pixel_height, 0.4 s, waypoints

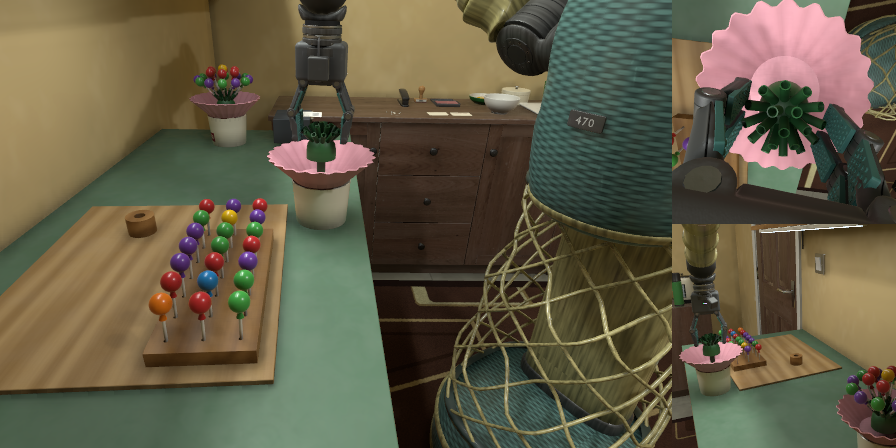R -22 205 746, -1 100 2, 99 1 -11, 71. Camera 380, 1 46 89, 100 -2 0

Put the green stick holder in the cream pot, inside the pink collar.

R320133171499500499484
